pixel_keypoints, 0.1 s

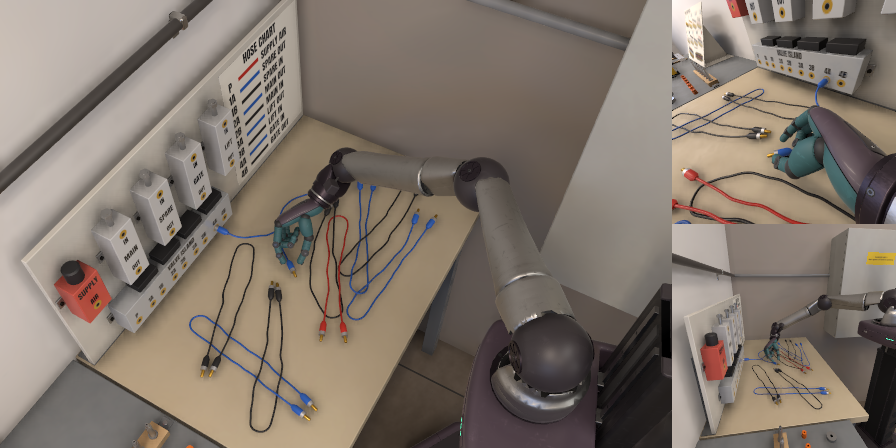R -97 75 1495, -3 99 15, -100 -3 2, 12, tips 15 28 124, 15 66 126, 7 44 74, -10 40 66, -21 39 60. Base. Camera 1280, 0 -59 -80

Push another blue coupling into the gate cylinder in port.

R453471502460552502449551501t500500500i500500500m500500500l501500499 B500500500
